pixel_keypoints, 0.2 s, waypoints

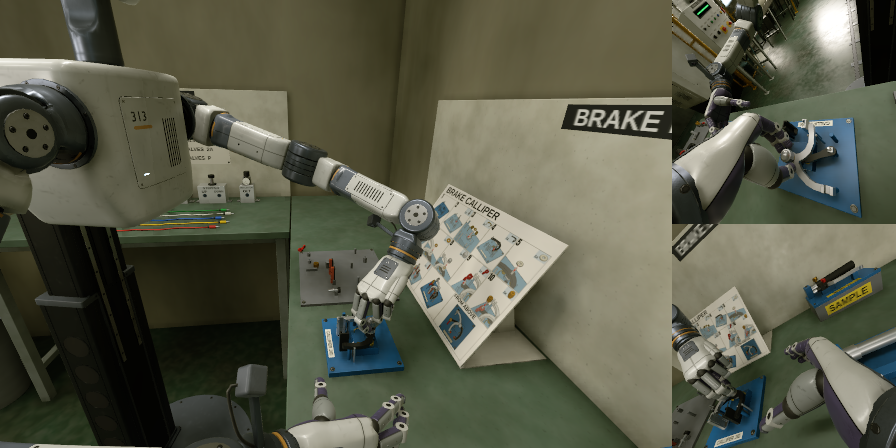R 32 247 432, 24 1 97, 96 12 -24, 96, tips 15 -12 123, 21 106 124, 4 106 125, -13 107 122, -28 104 102. L 72 194 605, -3 93 37, 74 -23 63, 22, tips 14 -29 124, 24 -65 126, 6 -66 126, -10 -42 58, -22 -41 53. Base. Camera 474, 2 -93 -37

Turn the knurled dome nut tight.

Ri500500500r500500500 L538564502536631515531653488t501501500i499499500m500501500r500500505l500501505 B500500500
